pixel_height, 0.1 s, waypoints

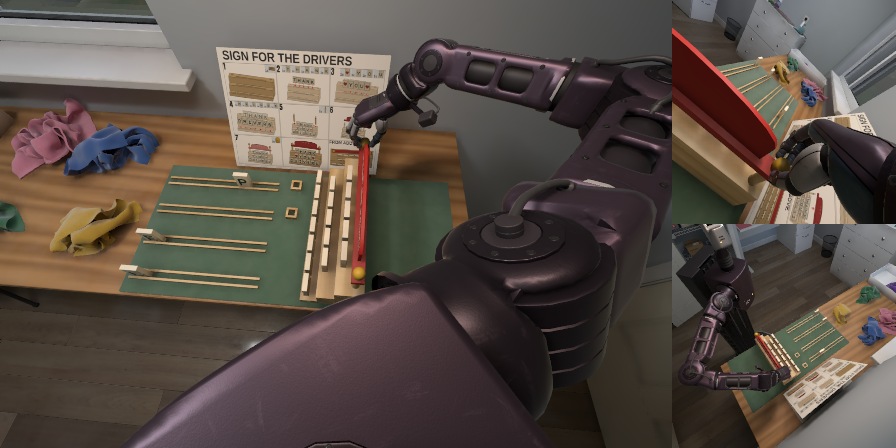R 67 450 419, 0 100 0, -100 0 8, 15, tips 13 28 104, 19 55 104, 3 56 104, -8 34 55, -18 33 50. Base. Head -32 64. Camera 656, 0 90 44, 100 0 0

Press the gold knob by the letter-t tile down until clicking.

R366141206499499500486t500507498i499496499m500496498r500501500l500500500 B500500500 E501500
